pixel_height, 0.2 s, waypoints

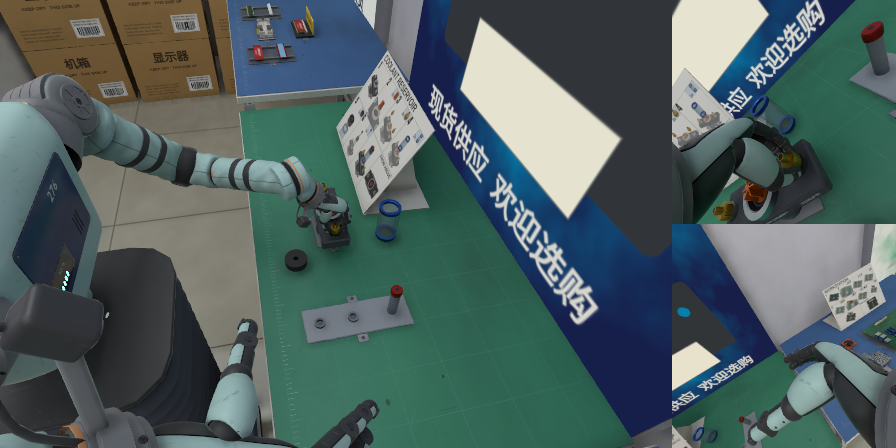R -14 272 108, 27 48 83, 82 33 -46, 81, tips 13 -10 103, 18 89 104, 3 90 105. L 16 713 637, 0 100 1, -93 0 -38, 15, tips 13 -26 104, 20 -54 105, 6 -53 104. Base. Camera 801, 2 74 67, 100 -3 0

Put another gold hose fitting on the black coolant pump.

R305374528500500500500 L334228087499528499485t503486496i498508498m500504499 B500500500
